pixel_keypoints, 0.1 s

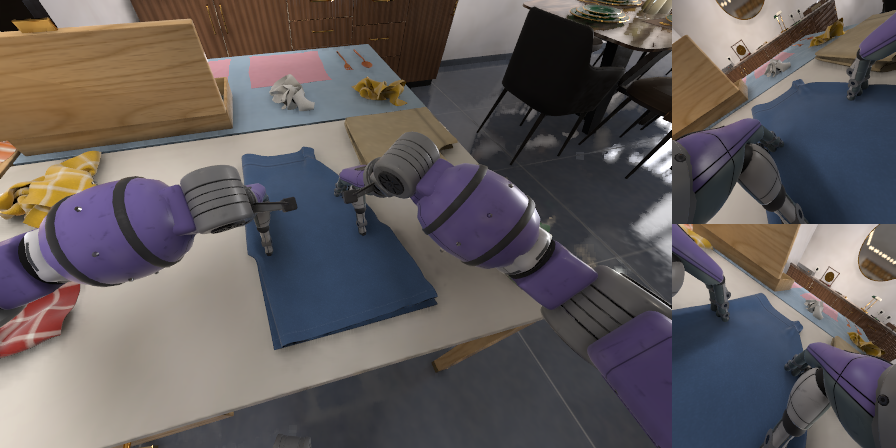R 31 -31 565, -6 63 78, -38 -73 56, 96, tips 15 -13 123, 21 106 124, 4 106 125, -12 106 122. L -144 4 537, 5 60 80, 23 77 -59, 96, tips 15 12 123, 21 -105 125, 4 -106 125, -12 -107 122. Base. Head 8 52. Camera 1243, 0 -62 -79

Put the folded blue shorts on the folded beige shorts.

R520412504524506506504454500t500508502i500496501m500498500r500494500 L412439504432535505428473499t500494502i499504501m500502500r500507500 B500500500
